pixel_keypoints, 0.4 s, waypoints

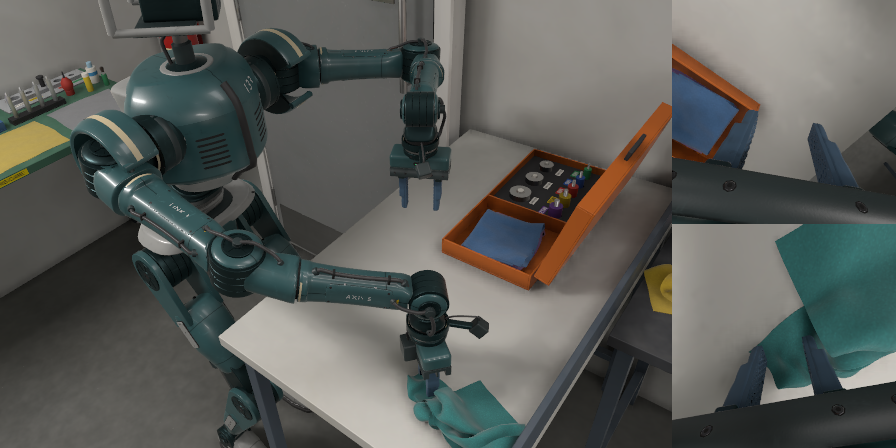R 164 276 1023, 10 79 60, 16 58 -80, 38. L 171 -45 1159, 10 77 63, -96 -10 27, 52. Base. Camera 879, -9 -78 -62

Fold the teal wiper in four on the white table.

R590662502587717494593743510 L583390500 B500500500
